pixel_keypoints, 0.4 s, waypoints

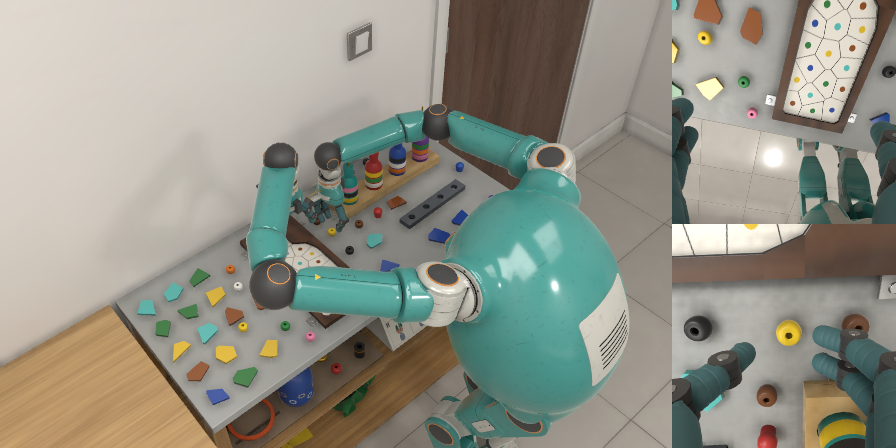R -12 -7 1936, 4 70 71, -65 -53 55, 42, tips 0 -30 146, 12 29 146, -12 29 146. L -106 28 1633, 4 70 72, 65 -56 51, 126, tips 0 75 145, 12 -74 147, -12 -74 147. Base. Camera 1434, -4 -70 -71

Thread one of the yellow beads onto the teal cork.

R493453506503511504487490507t500500500i500500500m500500500 L449461500475490500433543500 B500500500
